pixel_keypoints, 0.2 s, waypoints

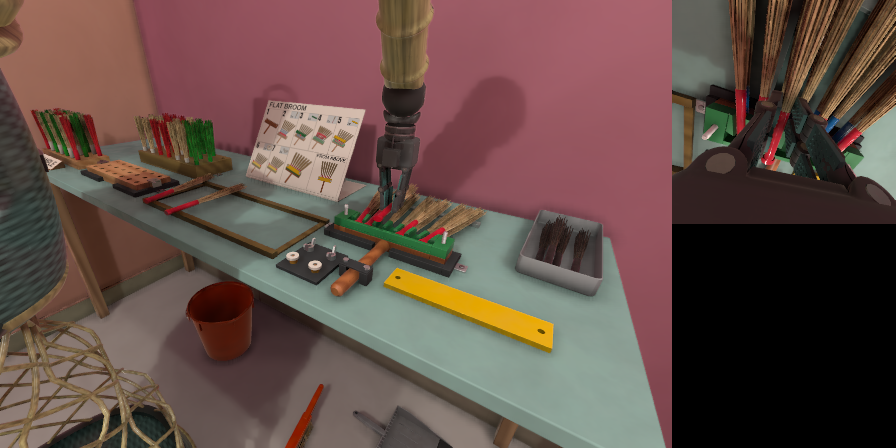R 132 -54 728, -2 90 44, 87 24 -44, 16. Base. Camera 355, 2 -89 -45

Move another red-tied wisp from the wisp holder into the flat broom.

R559388499549463498560467502 B500500500
